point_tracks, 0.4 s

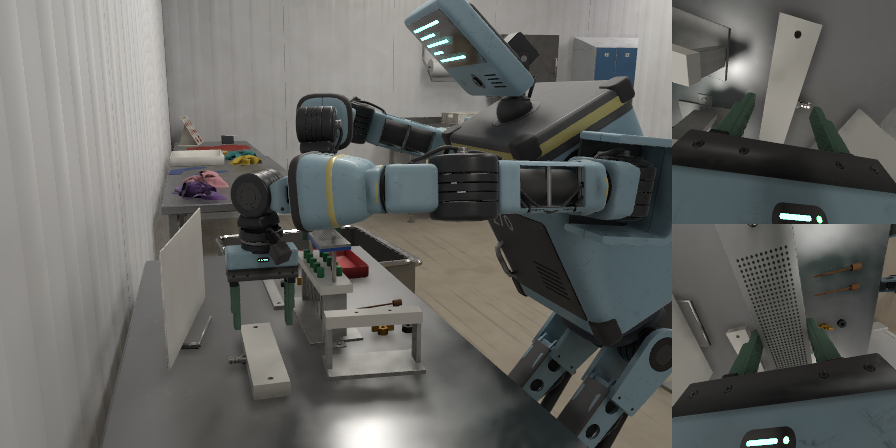R -30 16 1169, 3 98 22, 97 -8 23, 56. L -119 154 968, 0 98 22, -97 5 -23, 72. Base. Camera 449, -1 -98 -22
0: (317.6, 170.3, 1.142)
1: (301.0, 232.6, 1.160)
2: (338.6, 229.3, 1.177)
10: (260.3, 246.5, 0.941)
11: (233.5, 320.2, 0.957)
12: (290.1, 315.3, 0.979)
base: (0.000, 0.000, 0.000)

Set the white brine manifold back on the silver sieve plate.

0: (319.2, 175.9, 1.145)
1: (304.0, 237.6, 1.164)
2: (336.6, 235.2, 1.179)
10: (260.9, 259.7, 0.946)
11: (234.1, 332.7, 0.962)
12: (290.5, 327.7, 0.984)
